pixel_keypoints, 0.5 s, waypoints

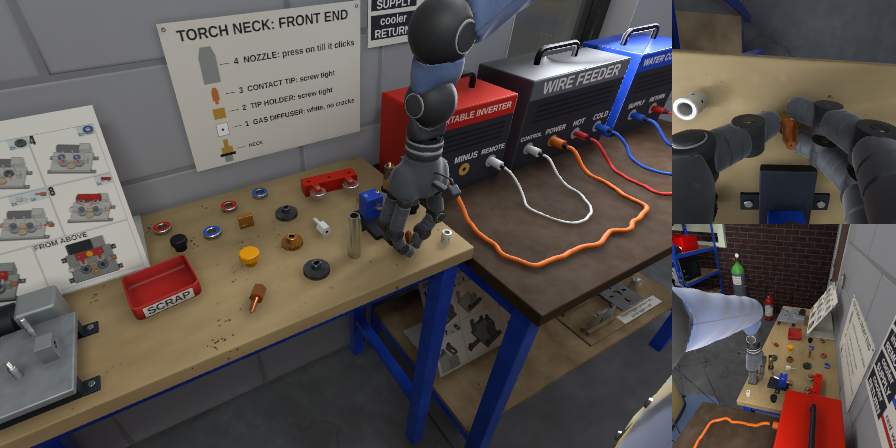R 138 31 739, -1 81 58, -89 26 -38, 4, tips 0 -14 176, 15 11 177, -15 14 178. Base. Camera 1320, -3 -80 -60

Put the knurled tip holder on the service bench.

R580441500581520505563529496t500488500i500513500m500510499 B500500500
